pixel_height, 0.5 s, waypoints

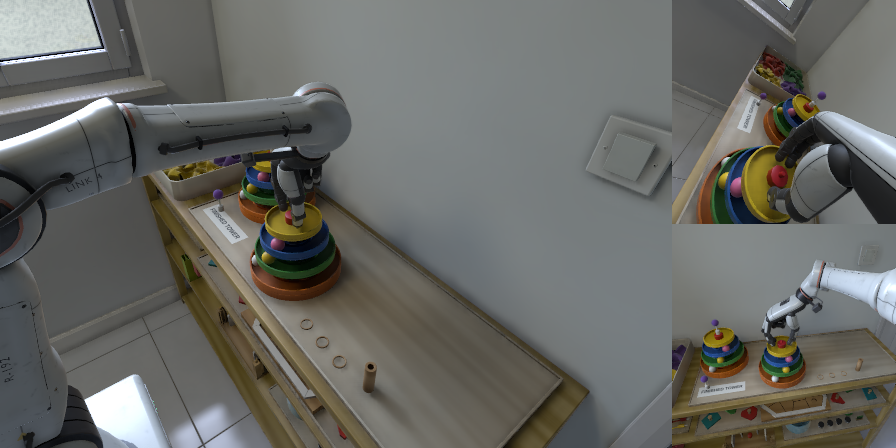R -83 490 683, 2 100 1, -36 0 93, 43, tips 21 35 176, 33 99 178, 9 99 178, -14 57 94, -30 55 84. Base. Camera 663, 1 61 79, 100 -2 0

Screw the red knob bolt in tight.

R293211172498407501499t500500500m500501500r500500500l500500500 B500500500
